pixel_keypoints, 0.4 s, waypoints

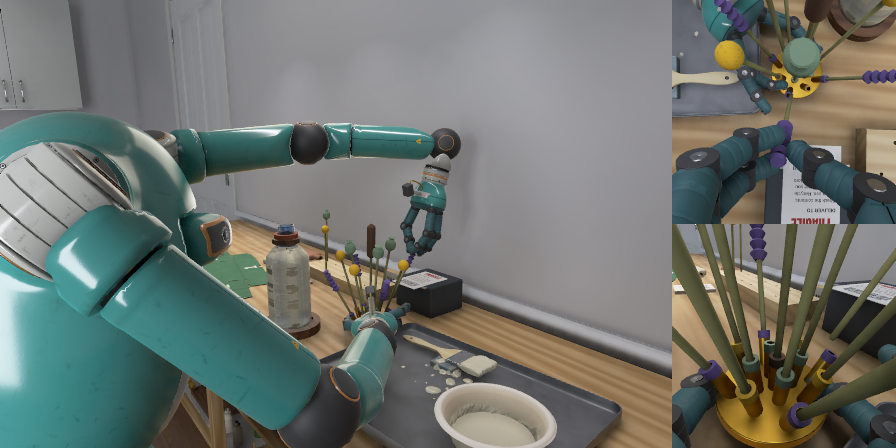R 82 203 1027, 6 1 100, 99 -16 -6, 88, tips 0 -56 150, 12 76 146, -12 24 146. L 174 52 1041, -27 96 6, -56 -20 80, 1, tips 0 10 145, 12 -8 147, -12 -9 146. Base. Camera 447, -3 -98 -21

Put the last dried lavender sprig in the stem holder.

R537655500515641500557633501t500503501i500500500m500495498 L592459495575536494580539499t500494498i500504499m500504498
